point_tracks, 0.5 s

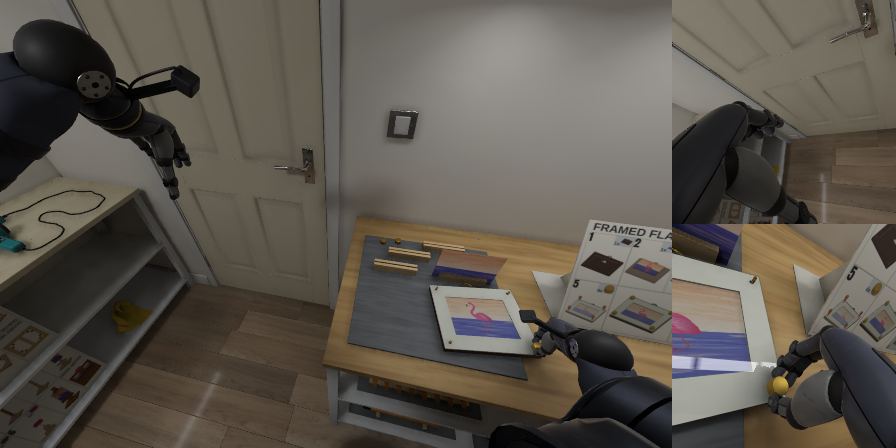R 504 305 622, -1 75 67, 65 -50 57, 13, tips 15 33 124, 23 62 125, 6 60 125, -10 41 57, -22 41 51. L -295 -91 471, 0 75 67, 29 64 -72, 96, tips 15 12 123, 21 -106 124, 4 -106 125, -13 -107 122, -28 -104 102. Base. Camera 686, 0 -75 -66
0: (568.5, 322.8, 0.542)
1: (537.0, 351.5, 0.612)
2: (539.6, 341.0, 0.631)
3: (0.015, 0.033, 0.124)
4: (0.023, 0.062, 0.125)
5: (0.006, 0.060, 0.125)
6: (-0.010, 0.041, 0.057)
7: (-0.022, 0.041, 0.051)
10: (145.8, 106.9, 0.391)
11: (172.4, 191.3, 0.429)
12: (182.4, 160.2, 0.512)
13: (0.015, 0.012, 0.123)
14: (0.021, -0.106, 0.124)
15: (0.004, -0.106, 0.125)
16: (-0.013, -0.107, 0.122)
17: (-0.028, -0.104, 0.102)
base: (0.000, 0.000, 0.000)

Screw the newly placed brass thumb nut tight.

0: (567.4, 321.4, 0.543)
1: (533.6, 344.9, 0.623)
2: (541.7, 345.1, 0.623)
3: (0.017, 0.047, 0.119)
4: (0.023, 0.057, 0.123)
5: (0.006, 0.055, 0.122)
6: (-0.011, 0.042, 0.056)
7: (-0.021, 0.041, 0.052)
10: (146.1, 107.0, 0.391)
11: (172.7, 191.3, 0.430)
12: (182.7, 160.3, 0.513)
